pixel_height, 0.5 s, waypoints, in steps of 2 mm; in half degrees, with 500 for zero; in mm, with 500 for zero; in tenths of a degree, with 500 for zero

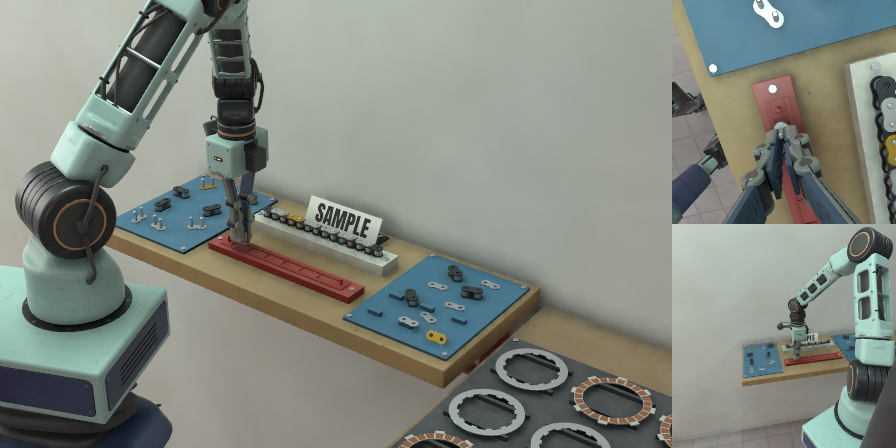R -169 917 1722, -1 100 0, 60 1 80, 5. Base. Camera 1846, 0 47 89, 100 0 0

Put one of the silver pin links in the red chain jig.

R240231462500500498501 B500500500
